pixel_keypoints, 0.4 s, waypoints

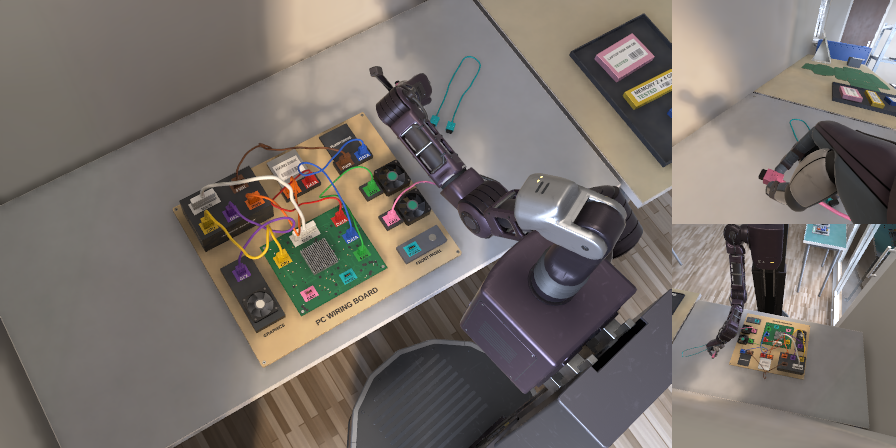R 145 -295 1777, -29 -9 95, 87 -45 22, 4, tips 13 27 104, 13 48 106, 6 37 53, -9 35 47, -18 35 43. Base. Camera 1583, 3 -40 -92

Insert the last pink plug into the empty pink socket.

R603289440568283438575277437t502518494i503482493m500500500r501499501l500500500 B500499500
